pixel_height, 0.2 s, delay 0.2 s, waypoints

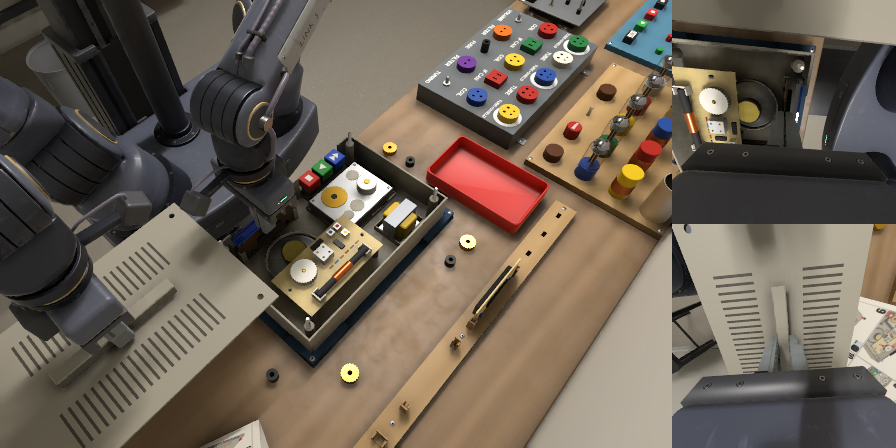R -258 489 190, 0 100 0, 74 0 -68, 15. L -124 585 387, 0 100 0, -74 0 67, 1. Base. Camera 639, -3 84 55, 100 3 0

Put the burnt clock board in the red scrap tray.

R113327149499500500485 L263218062499500500499 B500500500
